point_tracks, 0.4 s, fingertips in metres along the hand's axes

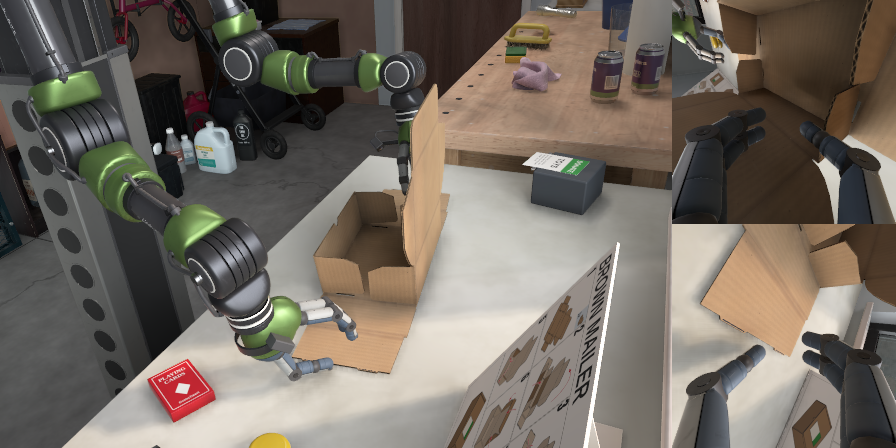R -3 174 842, 73 33 60, 50 -86 -13, 40, tips 0 -29 146, 12 28 147, -12 28 147. L 150 -59 1112, -1 93 -36, 34 35 87, 37, tips 0 26 145, 12 -28 146, -12 -28 146. Base. Camera 607, -8 -87 -49
0: (266.2, 326.1, 0.769)
1: (322.7, 362.3, 0.846)
2: (343.7, 327.4, 0.838)
3 thumb: (0.000, -0.029, 0.146)
4 index: (0.012, 0.028, 0.147)
5 middle: (-0.012, 0.028, 0.147)
10: (412.4, 135.8, 1.156)
11: (417.9, 197.5, 1.137)
12: (411.2, 185.5, 1.087)
13 thumb: (0.000, 0.026, 0.145)
14 index: (0.012, -0.028, 0.146)
15 middle: (-0.012, -0.028, 0.146)
base: (0.000, 0.000, 0.000)

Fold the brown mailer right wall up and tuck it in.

0: (273.1, 324.4, 0.785)
1: (327.7, 360.1, 0.862)
2: (348.4, 326.0, 0.854)
4 index: (0.012, 0.027, 0.146)
5 middle: (-0.012, 0.027, 0.147)
10: (413.5, 142.8, 1.166)
11: (420.1, 207.4, 1.161)
12: (409.5, 187.7, 1.080)
13 thumb: (0.000, 0.062, 0.145)
